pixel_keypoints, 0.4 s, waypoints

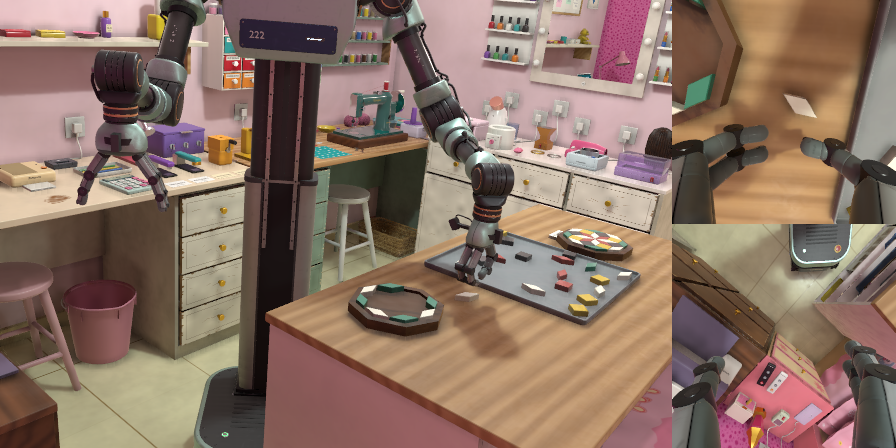R -395 -45 1202, -8 94 33, 100 6 8, 126, tips 0 -75 146, 12 74 147, -12 74 147. L 308 127 1430, -8 94 32, 66 -19 72, 30, tips 0 25 130, 12 -23 131, -12 -23 131. Base. Camera 629, 8 -94 -33

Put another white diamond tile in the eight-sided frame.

R286368500 L702499555698567554687576553t500501500i500500500m500500500 B500500500
